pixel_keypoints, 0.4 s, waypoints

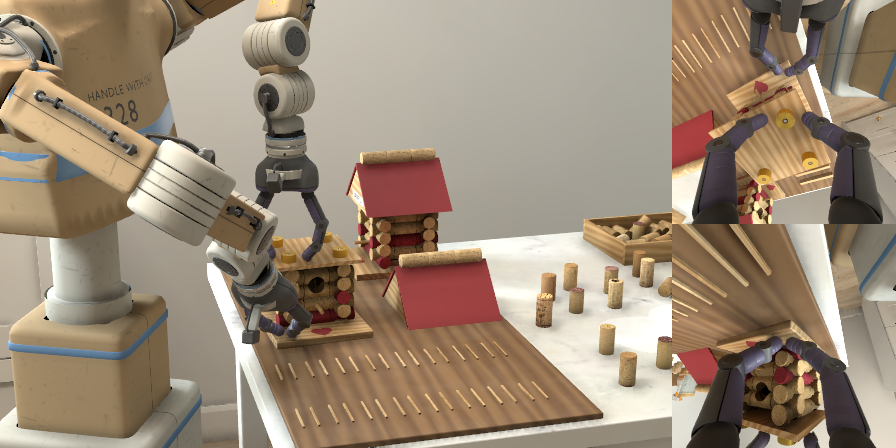R -76 155 1649, 21 54 82, -95 -7 29, 3, tips 0 -10 146, 0 10 146. L -69 40 1664, 2 96 29, -99 -3 15, 39, tips 0 29 146, 0 -27 147. Base. Camera 658, -1 -96 -29

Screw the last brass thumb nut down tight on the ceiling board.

R426601501455663500437659501t500497501i500502501 L450416499432532499474533499t500499500i500499500 B500500500
